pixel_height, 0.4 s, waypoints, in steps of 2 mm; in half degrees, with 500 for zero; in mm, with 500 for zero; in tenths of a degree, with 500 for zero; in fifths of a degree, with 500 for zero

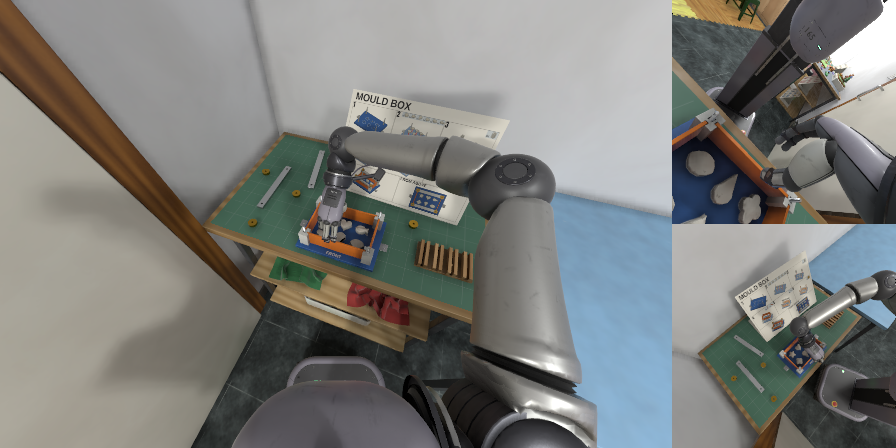R -3 458 308, 0 100 -1, -34 -1 -94, 35, tips 13 16 105, 20 63 106, 5 64 105, -8 34 55. Base. Head 0 54. Camera 1350, 0 81 58, 100 0 0

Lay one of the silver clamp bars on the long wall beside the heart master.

R334229447501500500501t500500500i500500500m500500500r500500500 B500500500
